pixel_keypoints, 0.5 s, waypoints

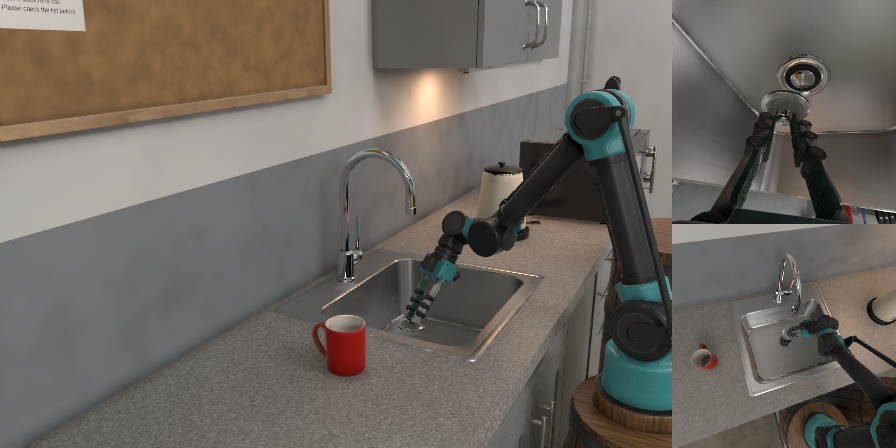R 203 235 1628, -47 88 -3, 48 23 -85, 19. Camera 782, -3 -96 -28

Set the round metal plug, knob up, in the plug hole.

R602611499577669496584675501
